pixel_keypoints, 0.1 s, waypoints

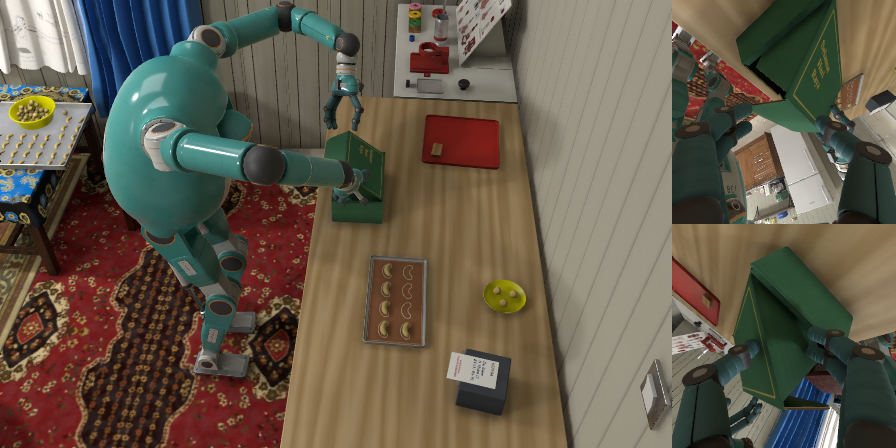R 53 -100 2124, 18 11 98, -73 68 6, 52, tips 0 -36 145, 12 34 147, -12 33 146. L 22 -297 2218, -6 99 15, 74 14 -65, 70, tips 0 44 146, 12 -42 147, -12 -44 147. Base. Camera 1573, 0 -70 -71

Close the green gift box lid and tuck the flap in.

R510436501525436501509457501t500502501i500501500m500499501 L503309481512371481488368481t500501500i500500500m500501500 B500500500
